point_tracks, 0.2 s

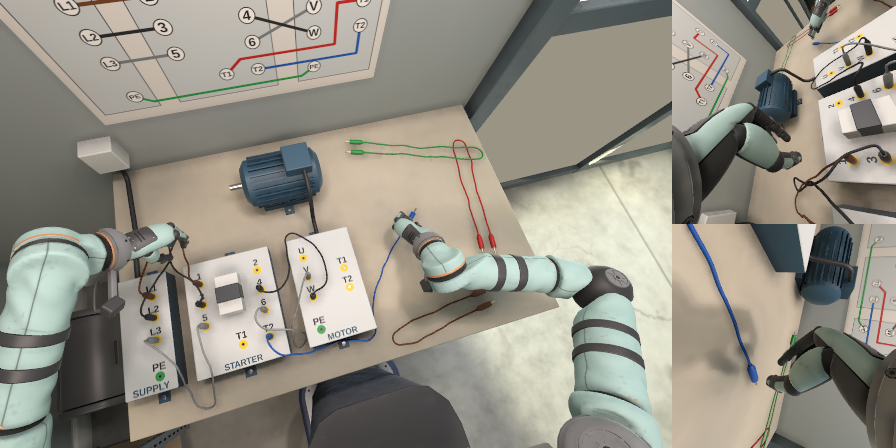R 180 -7 785, 34 -30 89, -84 -52 14, 10, tips 13 23 104, 13 55 105, 5 36 62. L -298 50 604, -6 33 94, -67 69 -28, 10, tips 13 -23 104, 13 -55 106, 6 -37 62. Base. Camera 781, 6 -33 -94
0: (401.5, 237.1, 0.678)
1: (414.6, 223.5, 0.783)
2: (403.8, 217.1, 0.787)
3: (0.013, 0.023, 0.104)
4: (0.013, 0.055, 0.105)
5: (0.005, 0.036, 0.062)
10: (142.7, 229.6, 0.491)
11: (168.2, 255.5, 0.600)
12: (181.4, 243.9, 0.608)
13: (0.013, -0.023, 0.104)
14: (0.013, -0.055, 0.106)
15: (0.006, -0.037, 0.062)
base: (0.000, 0.000, 0.000)

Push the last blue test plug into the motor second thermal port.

0: (401.7, 237.0, 0.700)
1: (414.3, 223.0, 0.804)
2: (403.6, 216.7, 0.808)
4: (0.012, 0.055, 0.105)
5: (0.005, 0.036, 0.063)
10: (142.7, 229.5, 0.491)
11: (168.3, 255.4, 0.600)
12: (181.4, 243.9, 0.609)
14: (0.013, -0.055, 0.105)
